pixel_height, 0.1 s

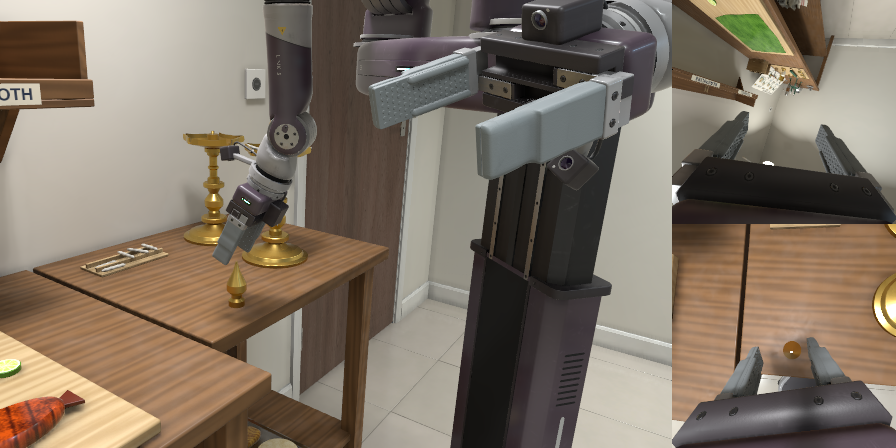R -156 296 850, -43 89 14, 34 2 94, 62. L 60 27 317, -86 31 -41, 47 13 -88, 94. Base. Camera 403, 1 28 96, 100 -5 0

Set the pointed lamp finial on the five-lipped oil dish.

R233252098500500500488 L436120376 B500500500
